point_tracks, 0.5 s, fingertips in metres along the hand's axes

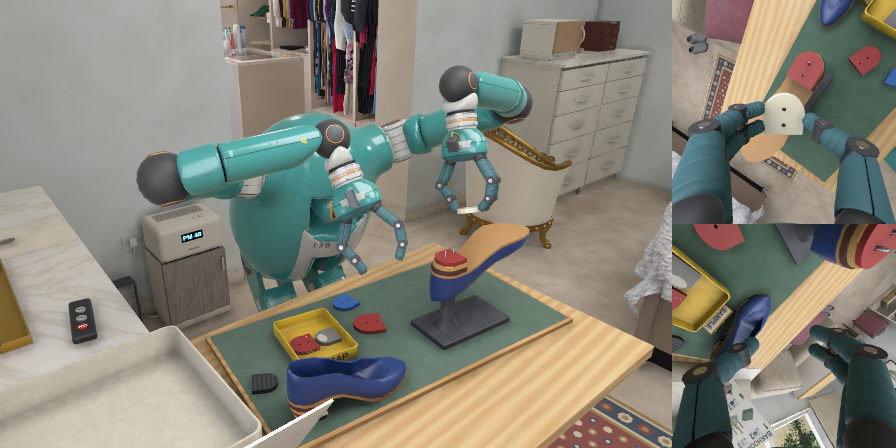R 79 63 941, 38 93 -2, 91 -37 -20, 56, tips 0 -37 146, 12 36 146, -12 36 146. L 262 -39 1025, 11 99 6, -83 6 55, 41, tips 0 29 145, 12 -28 146, -12 -29 146. Base. Camera 665, 0 -91 -41
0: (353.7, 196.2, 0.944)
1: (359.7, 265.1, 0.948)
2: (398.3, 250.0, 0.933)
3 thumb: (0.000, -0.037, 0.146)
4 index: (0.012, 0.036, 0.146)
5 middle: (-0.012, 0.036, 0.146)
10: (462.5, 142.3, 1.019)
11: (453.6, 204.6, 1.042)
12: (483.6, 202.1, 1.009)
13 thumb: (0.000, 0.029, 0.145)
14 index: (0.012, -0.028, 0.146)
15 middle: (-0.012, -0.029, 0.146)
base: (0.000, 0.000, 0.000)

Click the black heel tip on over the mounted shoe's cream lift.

0: (315.9, 217.0, 0.918)
1: (314.3, 289.0, 0.900)
2: (350.7, 277.1, 0.937)
10: (460.6, 151.3, 0.975)
11: (449.6, 212.1, 1.021)
12: (470.4, 215.2, 0.989)
13 thumb: (0.000, 0.018, 0.142)
14 index: (0.012, -0.019, 0.144)
15 middle: (-0.012, -0.018, 0.143)
